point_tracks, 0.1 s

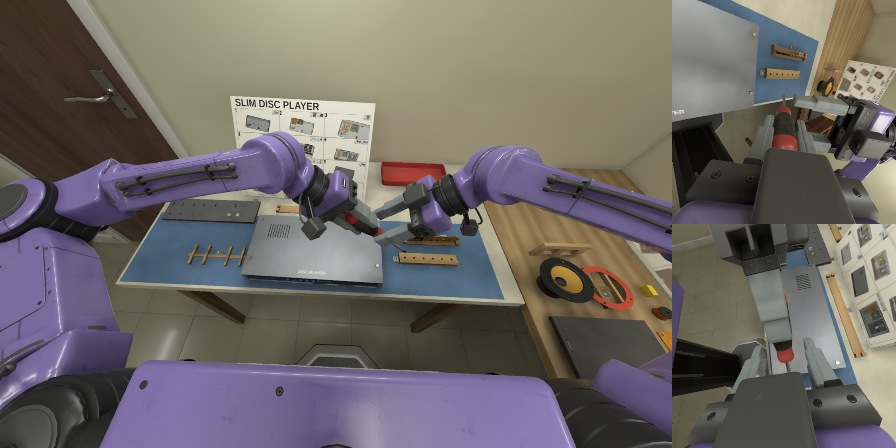R 94 5 455, -70 37 61, 6 -82 57, 55. L 55 -2 449, 71 43 56, 70 -36 -61, 30. Base. Head 2 55. Camera 589, 0 -57 -82
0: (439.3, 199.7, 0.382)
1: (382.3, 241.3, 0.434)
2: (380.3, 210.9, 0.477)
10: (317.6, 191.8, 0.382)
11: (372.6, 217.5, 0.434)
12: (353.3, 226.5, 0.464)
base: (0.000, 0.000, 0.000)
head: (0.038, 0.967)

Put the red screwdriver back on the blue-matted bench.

0: (428.5, 205.0, 0.394)
1: (373.9, 244.5, 0.446)
2: (372.8, 214.4, 0.488)
10: (317.6, 191.9, 0.382)
11: (366.6, 220.4, 0.443)
12: (358.8, 224.0, 0.455)
